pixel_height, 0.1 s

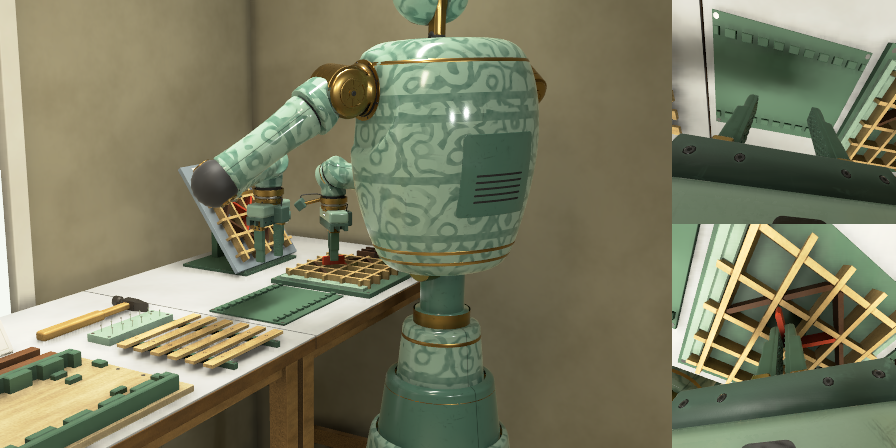R -5 512 2153, 0 100 0, -25 0 97, 5. L -150 456 1932, 0 100 0, 50 0 87, 60. Base. Camera 569, 0 20 98, 100 0 0

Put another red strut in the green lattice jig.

R333255056500500500495 L269253113500500500500 B500500500
